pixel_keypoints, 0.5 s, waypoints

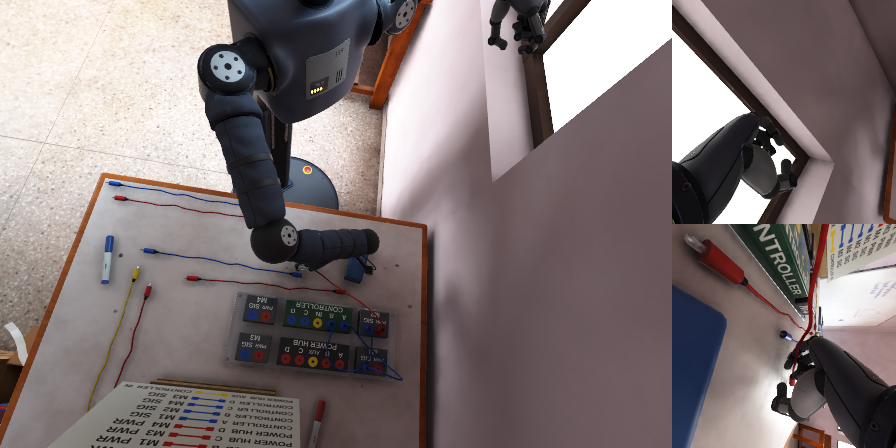R -97 86 1071, -56 -19 81, -71 61 -35, 11, tips 17 29 106, 18 66 108, 6 43 72, -10 40 63, -21 39 56. L 335 -326 676, 17 69 71, -62 -49 62, 12, tips 17 -28 106, 17 -66 108, 6 -43 74, -10 -40 66, -21 -39 60. Base. Camera 1044, 16 -35 -92

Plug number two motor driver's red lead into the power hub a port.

R487548473468525475458541470t499491500i499507500m500500502r500500503l500500502 L686139500665242502682246497t500500500i500500500m500500500r500500500l500500501 B500500500
